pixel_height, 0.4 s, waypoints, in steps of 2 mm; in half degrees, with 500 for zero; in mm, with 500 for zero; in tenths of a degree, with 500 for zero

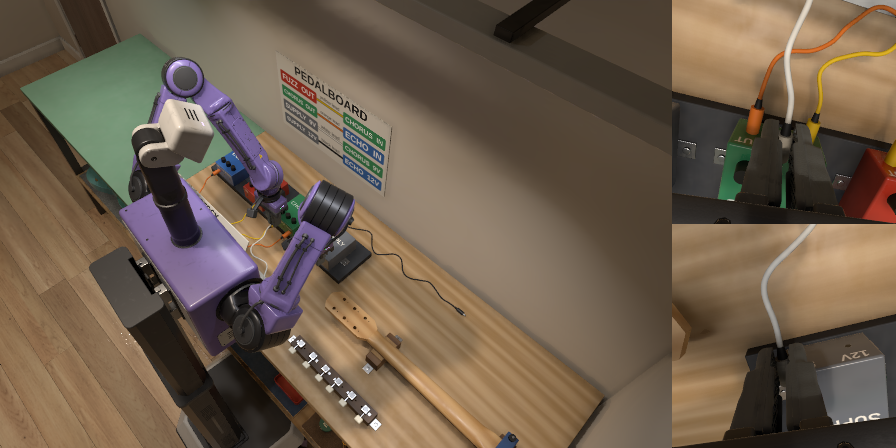R -61 1248 810, 0 100 0, -64 0 77, 11. L -200 1250 952, 0 100 0, -74 0 67, 11. Base. Camera 2214, 0 80 60, 100 1 0

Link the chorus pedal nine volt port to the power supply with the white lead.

R311260474500491501489 L270224474500508500489 B500500500
